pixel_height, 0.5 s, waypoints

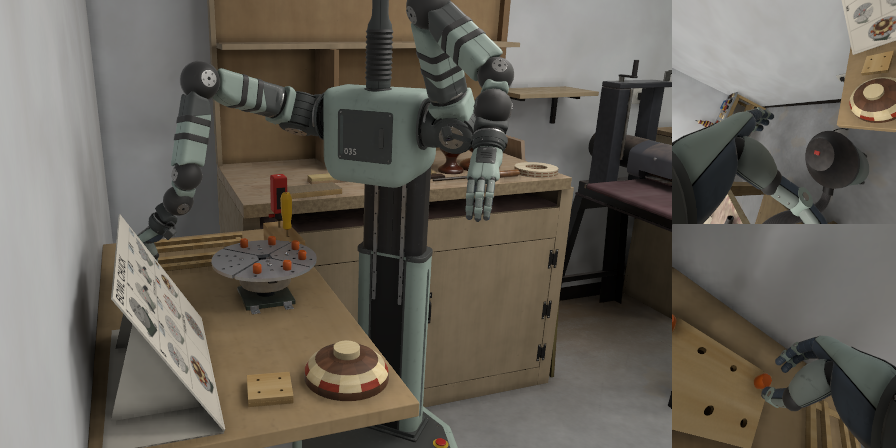R -467 591 1400, 0 100 0, -100 0 1, 33, tips 13 17 104, 20 62 106, 5 62 106, -8 34 55. L 258 335 1089, 1 100 0, 28 0 96, 81, tips 13 31 88, 18 -110 90, 4 -111 90, -11 -111 88. Base. Camera 654, 0 32 95, 100 -1 0

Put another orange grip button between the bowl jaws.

R144281036500500500501t500500500i500500500m500500500r500500500 L474210319t500500500i500500500m500501500r500500500 B500500500
